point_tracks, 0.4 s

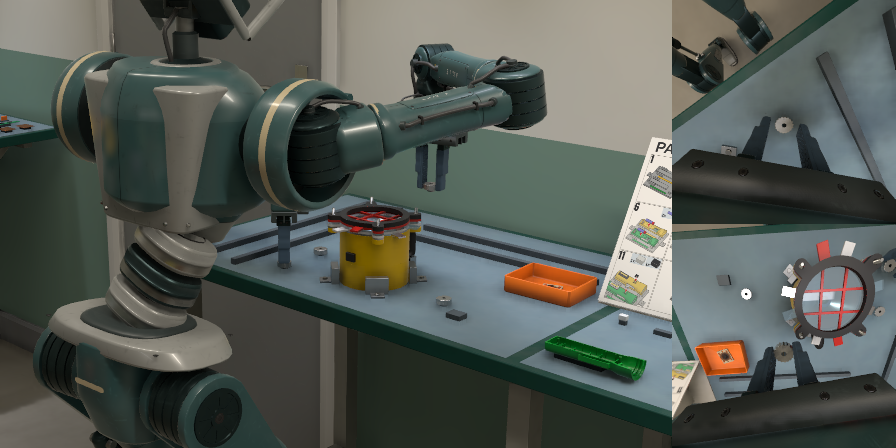R 166 -73 1948, -1 96 28, -85 -15 51, 24. L -96 53 2067, -1 96 28, -5 -28 96, 38. Base. Camera 659, 1 -96 -28
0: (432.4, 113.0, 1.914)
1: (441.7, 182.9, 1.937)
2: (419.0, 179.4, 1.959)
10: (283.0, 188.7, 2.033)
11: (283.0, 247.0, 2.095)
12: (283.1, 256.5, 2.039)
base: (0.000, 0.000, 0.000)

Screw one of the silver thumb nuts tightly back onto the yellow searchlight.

0: (418.7, 109.8, 1.934)
1: (422.7, 177.2, 1.969)
2: (411.2, 177.3, 1.968)
10: (283.0, 188.4, 2.033)
11: (283.0, 246.6, 2.095)
12: (283.1, 256.2, 2.039)
